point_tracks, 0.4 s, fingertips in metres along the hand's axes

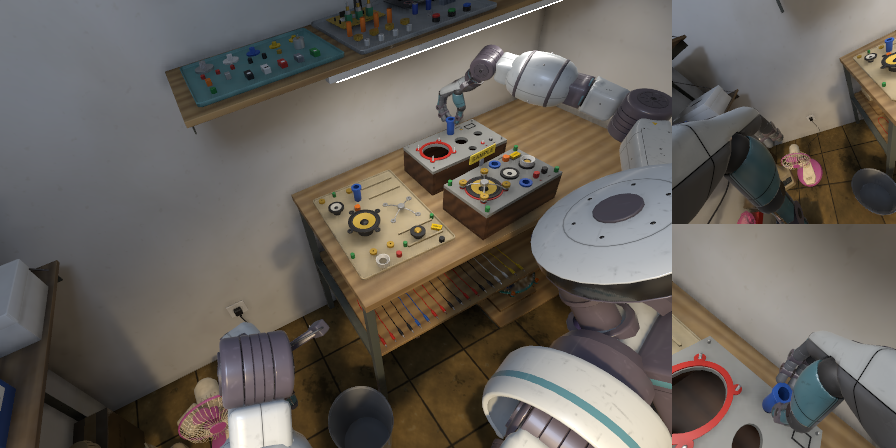R 430 -397 1419, 16 71 68, -56 -50 66, 29, tips 21 33 153, 33 83 155, 8 82 154. L -128 271 694, 16 71 69, 69 43 -59, 119, tips 21 14 152, 30 -130 154, 6 -130 154. Base. Camera 944, -16 -71 -69
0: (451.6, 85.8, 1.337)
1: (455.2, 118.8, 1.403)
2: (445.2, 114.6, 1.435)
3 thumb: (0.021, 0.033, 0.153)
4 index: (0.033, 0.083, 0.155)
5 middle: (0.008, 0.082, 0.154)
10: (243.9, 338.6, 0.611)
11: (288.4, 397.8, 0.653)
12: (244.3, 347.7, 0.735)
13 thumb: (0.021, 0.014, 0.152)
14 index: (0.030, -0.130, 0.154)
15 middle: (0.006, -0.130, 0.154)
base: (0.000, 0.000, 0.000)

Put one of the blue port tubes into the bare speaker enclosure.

0: (452.1, 87.3, 1.341)
1: (453.9, 119.5, 1.412)
2: (446.9, 116.5, 1.434)
3 thumb: (0.021, 0.044, 0.151)
4 index: (0.033, 0.077, 0.153)
5 middle: (0.008, 0.076, 0.153)
